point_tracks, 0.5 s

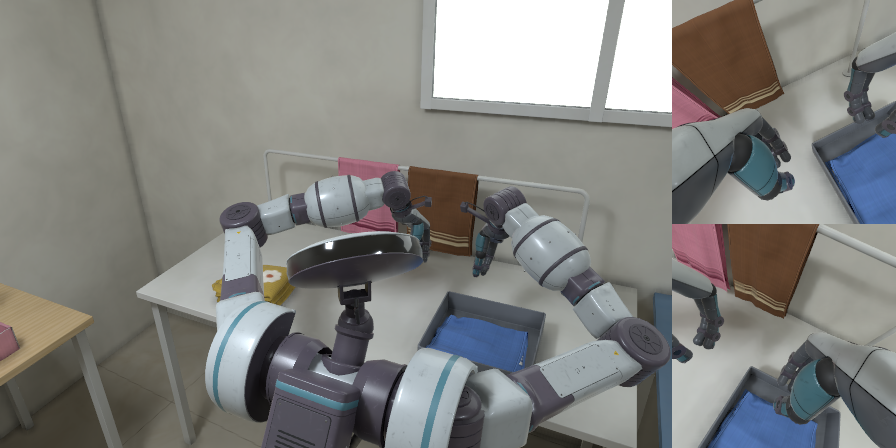R 418 131 1516, -23 93 29, 42 -17 89, 18, tips 21 39 153, 30 77 154, 5 78 155. L 259 103 1593, 8 99 13, -48 15 -87, 18, tips 21 -39 153, 30 -77 154, 6 -77 154. Base. Camera 1816, -4 -90 -44
0: (490.3, 230.0, 1.482)
1: (476.0, 269.3, 1.499)
2: (478.3, 266.1, 1.533)
3: (0.021, 0.039, 0.153)
4: (0.030, 0.077, 0.154)
5: (0.005, 0.078, 0.155)
10: (416.5, 218.0, 1.577)
11: (416.6, 257.8, 1.576)
12: (420.8, 255.2, 1.609)
13: (0.021, -0.039, 0.153)
14: (0.030, -0.077, 0.154)
15: (0.006, -0.077, 0.154)
base: (0.000, 0.000, 0.000)

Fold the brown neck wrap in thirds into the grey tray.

0: (490.5, 222.4, 1.481)
1: (475.4, 262.4, 1.494)
2: (479.1, 257.5, 1.544)
3: (0.021, 0.028, 0.153)
4: (0.030, 0.087, 0.154)
5: (0.005, 0.087, 0.155)
10: (415.8, 210.6, 1.578)
11: (415.5, 251.0, 1.571)
12: (421.8, 246.9, 1.620)
13: (0.021, -0.029, 0.153)
14: (0.030, -0.088, 0.154)
15: (0.006, -0.088, 0.154)
